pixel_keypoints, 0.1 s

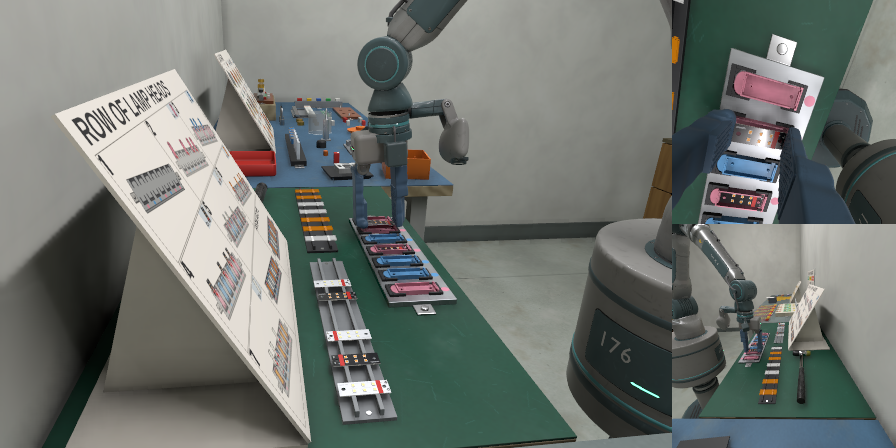R 97 -11 824, 9 93 36, 99 -13 9, 46. Base. Camera 310, 2 -94 -35

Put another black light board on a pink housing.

R553386500538495501573487500 B500500500
